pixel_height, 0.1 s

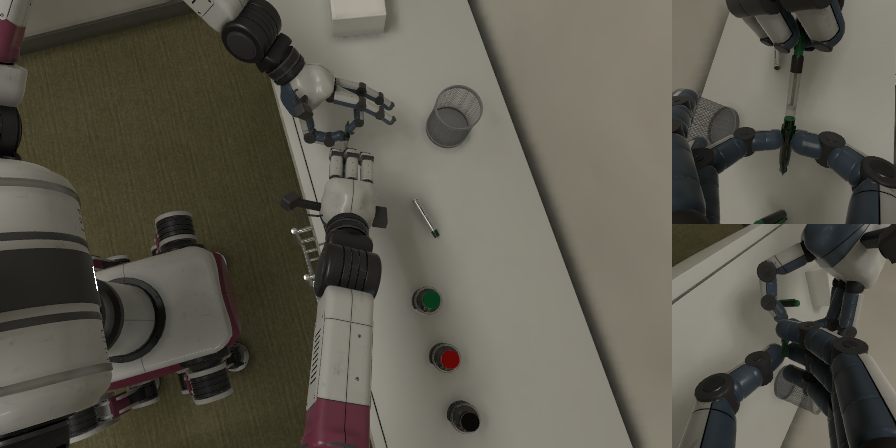R 20 781 249, 2 58 82, 16 -81 57, 0, tips 0 -8 144, 23 3 145, 0 9 148, -23 4 145. L 27 830 316, 64 60 -47, -76 54 -35, 5, tips 0 14 128, 23 -78 145, 0 -8 130, -23 -77 145. Camera 918, 0 98 19, 100 0 0

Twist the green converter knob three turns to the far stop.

R347163137500466453500t500506497i500500500m500491496r500500500 L349134089500500500495t500497498i500500500m500505498r500500500
